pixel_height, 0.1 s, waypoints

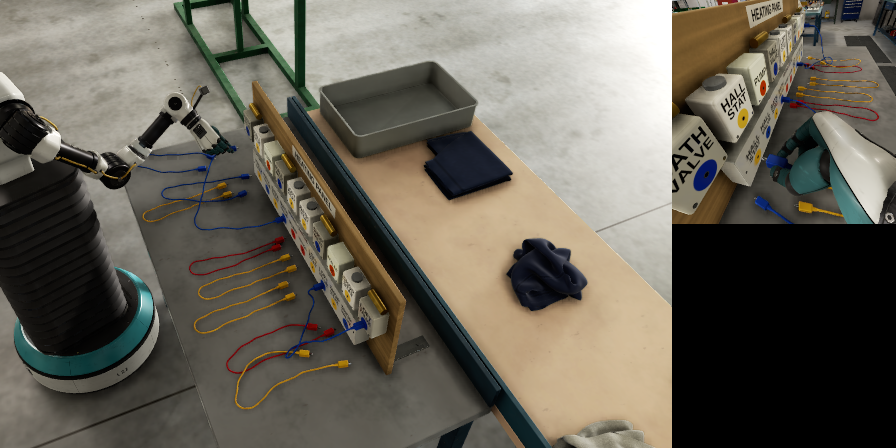R -305 1332 1610, 59 77 24, 38 0 -92, 3, tips 16 34 124, 16 58 126, 6 45 63, -11 42 56, -22 41 51. Base. Camera 1506, 3 72 69, 100 -4 0

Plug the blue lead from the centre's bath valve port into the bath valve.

R230133197500502500497t502523491i504477490m500500500r500500500l501500501 B500500501
